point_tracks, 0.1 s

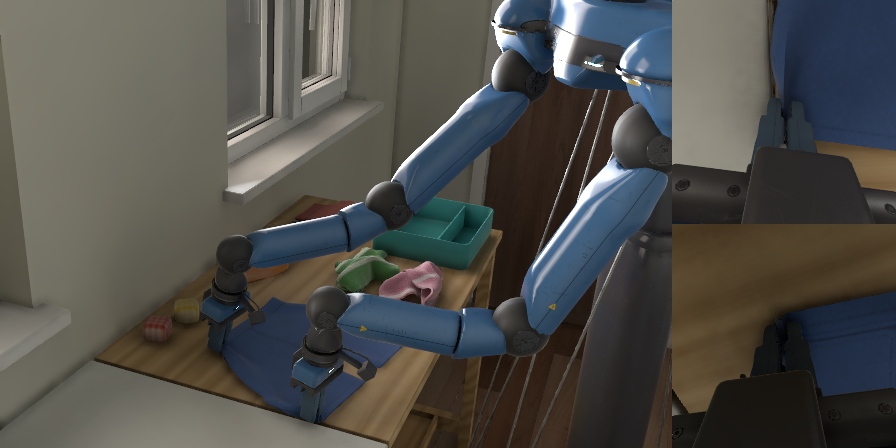R -241 242 1617, -23 83 51, 53 -34 78, 8. L -45 335 1420, -14 87 47, 55 -32 77, 7. Base. Camera 875, 4 -92 -39
0: (226.2, 296.0, 1.555)
1: (212.1, 345.0, 1.606)
2: (220.9, 338.8, 1.628)
10: (319.1, 357.1, 1.364)
11: (314.3, 406.6, 1.431)
12: (305.7, 414.2, 1.410)
base: (0.000, 0.000, 0.000)

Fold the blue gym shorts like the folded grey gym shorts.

0: (226.6, 296.0, 1.558)
1: (212.9, 344.9, 1.609)
2: (221.6, 338.7, 1.631)
10: (319.4, 357.0, 1.365)
11: (316.1, 406.1, 1.432)
12: (307.1, 414.1, 1.411)
